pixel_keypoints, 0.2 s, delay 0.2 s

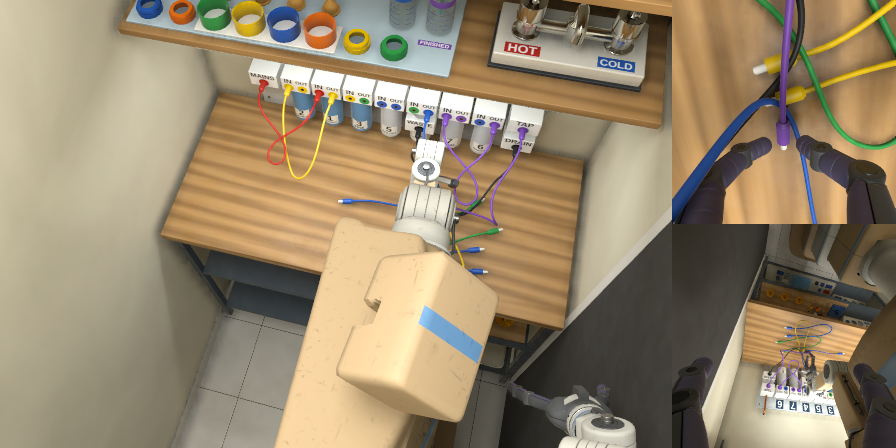R 372 278 1048, 7 -6 100, -100 -1 7, 126, tips 0 -74 146, 0 74 147. L 247 -76 1771, 6 43 90, -32 87 -39, 22, tips 0 19 146, 0 -19 147. Base. Camera 1622, -6 -43 -90

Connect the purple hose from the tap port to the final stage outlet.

R742784500t500500500 L589426507584469506588446507t500500500i500500500 B500500500
